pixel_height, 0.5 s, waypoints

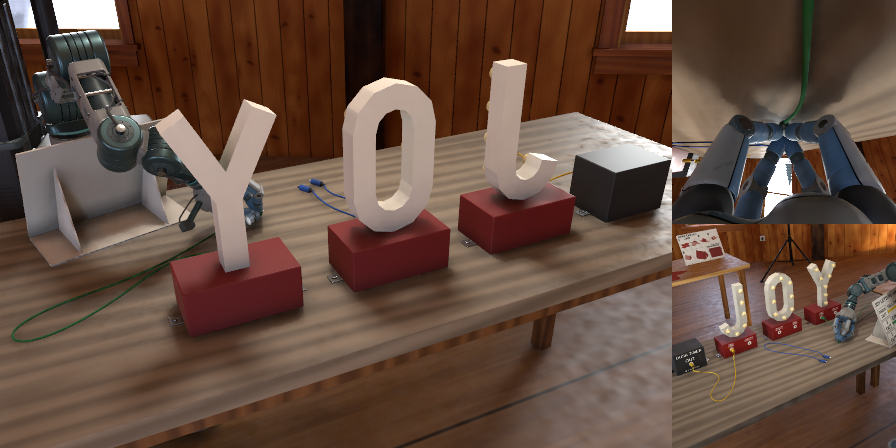R -192 573 1158, 47 71 53, -19 -50 84, 6, tips 0 -15 155, 15 0 155, 0 10 158, -7 0 157. Base. Camera 599, -1 47 88, 100 3 0

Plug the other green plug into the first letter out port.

R257195062503519504494t500509495i485500491m500477485r522500485 B500500499
